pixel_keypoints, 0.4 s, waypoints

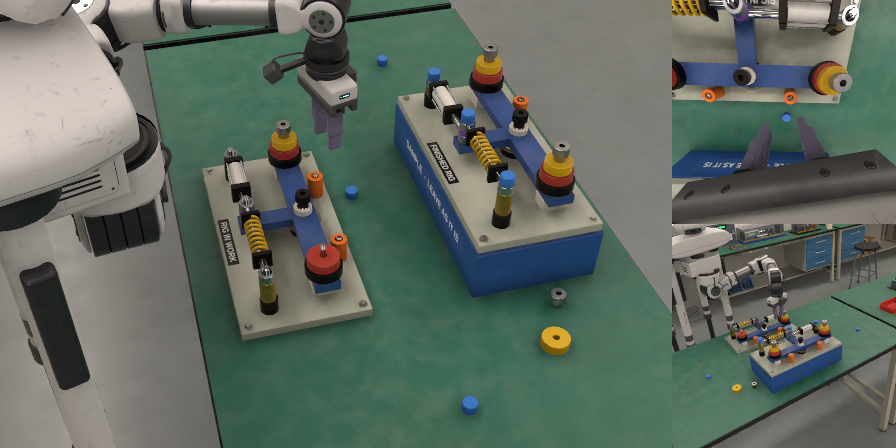R -14 -146 1475, 0 74 68, -49 -59 64, 36. Base. Camera 1837, -1 -74 -67

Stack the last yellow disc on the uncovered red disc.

R498279498507387498489360498 B500500500
